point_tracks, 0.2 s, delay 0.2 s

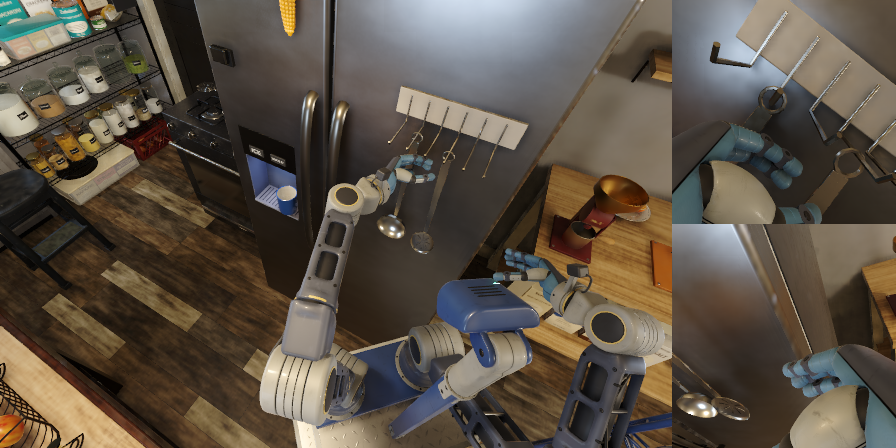R 352 85 679, -78 -13 61, 61 -38 70, 81, tips 13 -10 103, 18 89 104, 3 90 105, -11 90 102. L 202 -118 718, 100 3 7, 1 78 -62, 23, tips 13 -22 104, 20 -57 105, 5 -58 105, -9 -34 55. Camera 1900, 4 -63 -78
0: (574.7, 277.0, 0.606)
1: (497.5, 275.7, 0.644)
2: (509.6, 253.0, 0.714)
3: (0.013, -0.010, 0.103)
4: (0.018, 0.089, 0.104)
5: (0.003, 0.090, 0.105)
6: (-0.011, 0.090, 0.102)
10: (372.9, 167.2, 0.710)
11: (428.7, 176.4, 0.704)
12: (425.0, 163.0, 0.731)
13: (0.013, -0.022, 0.104)
14: (0.020, -0.057, 0.105)
15: (0.005, -0.058, 0.105)
16: (-0.009, -0.034, 0.055)

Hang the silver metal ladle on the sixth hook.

0: (574.6, 276.9, 0.606)
1: (497.5, 275.7, 0.644)
2: (509.5, 253.0, 0.714)
10: (343.0, 153.5, 0.736)
11: (396.6, 162.4, 0.730)
12: (394.1, 149.9, 0.757)
13: (0.013, -0.021, 0.104)
14: (0.020, -0.057, 0.106)
15: (0.005, -0.057, 0.105)
